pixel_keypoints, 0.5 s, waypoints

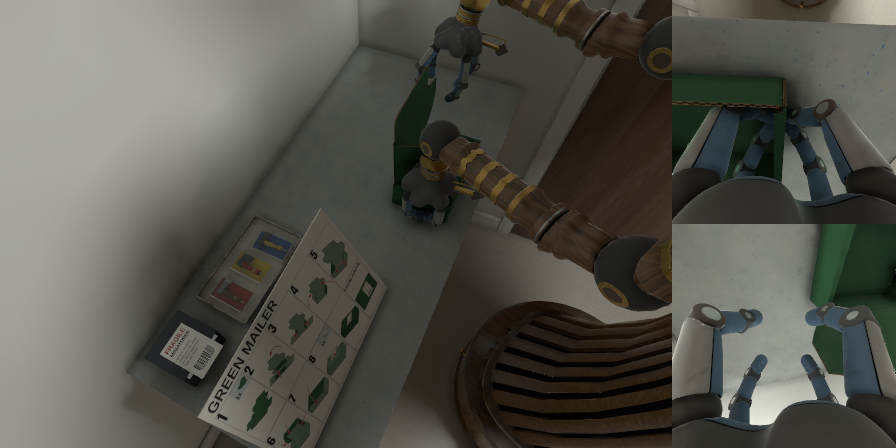R 289 -386 1172, -16 61 78, -94 15 -31, 88, tips 0 -54 179, 54 0 179, 0 54 179, -54 0 179. L 231 -29 1111, 7 50 86, 34 80 -49, 10, tips 0 10 173, 19 -5 168, 6 -20 167, -9 0 172. Base. Camera 972, -7 -50 -86

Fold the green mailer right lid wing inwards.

R641251472638312470607314470t500499499i499500500m500500500r499500500 L592445507588489508584480504t500486490i492505496m494505497r523500483 B500500500
